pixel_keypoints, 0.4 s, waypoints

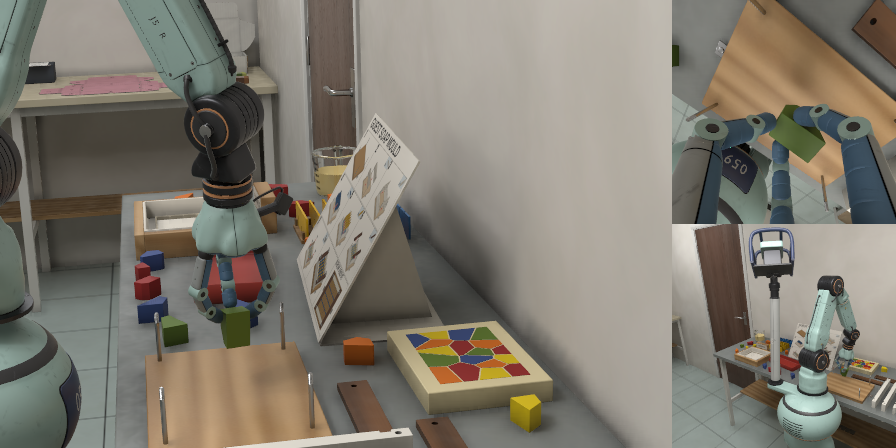R -130 105 1396, 0 91 42, 27 41 -87, 25, tips 0 -17 144, 20 8 146, -21 8 146. Base. Camera 586, -3 -96 -26

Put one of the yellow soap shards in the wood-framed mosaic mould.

R404435547399565526410574536t500500500i491498497m510499497 B500500500
